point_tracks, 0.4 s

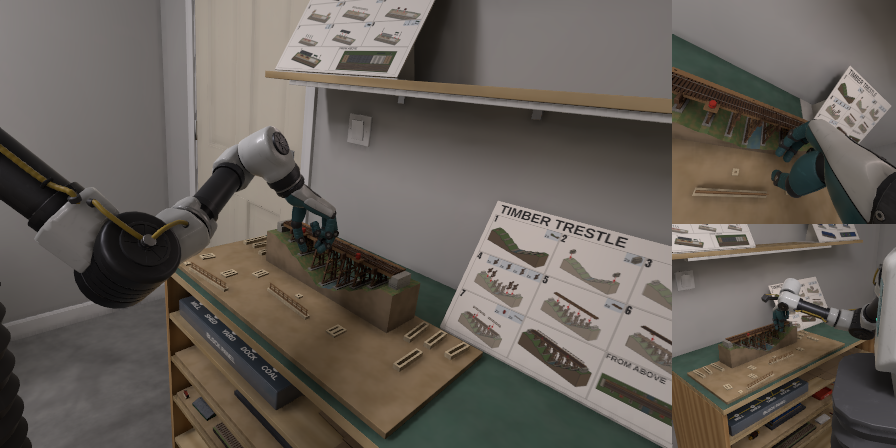R -50 45 824, -8 95 30, 93 -4 37, 19, tips 15 30 125, 24 64 125, 6 63 125, -10 40 66, -22 39 60. Base. Camera 462, 9 -94 -32
0: (314.5, 188.0, 0.788)
1: (301.8, 245.1, 0.817)
2: (319.5, 244.0, 0.832)
3: (0.015, 0.030, 0.125)
4: (0.024, 0.064, 0.125)
5: (0.006, 0.063, 0.125)
6: (-0.010, 0.040, 0.066)
7: (-0.022, 0.039, 0.060)
base: (0.000, 0.000, 0.000)

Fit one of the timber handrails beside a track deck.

0: (300.4, 200.5, 0.792)
1: (288.9, 257.4, 0.819)
2: (305.2, 254.5, 0.840)
7: (-0.021, 0.040, 0.060)
